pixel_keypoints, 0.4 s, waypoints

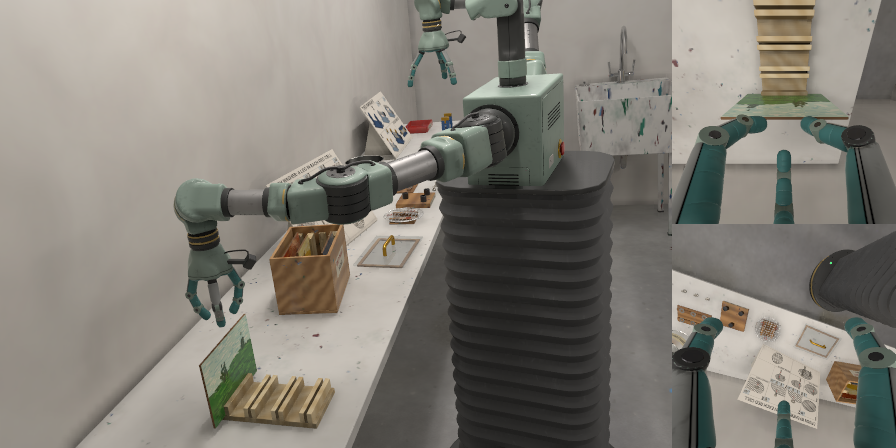R 317 -457 2022, 13 93 34, -47 36 -81, 142, tips 0 -82 147, 71 41 147, -71 41 147. L -234 180 1287, 13 93 34, 22 31 -93, 45, tips 0 30 146, 26 -15 147, -27 -15 146. Base. Camera 786, -13 -93 -34

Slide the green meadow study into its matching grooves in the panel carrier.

R595225500607277500589290500 L376578512389666516387649507t500492500i494504500m506503500 B500500500
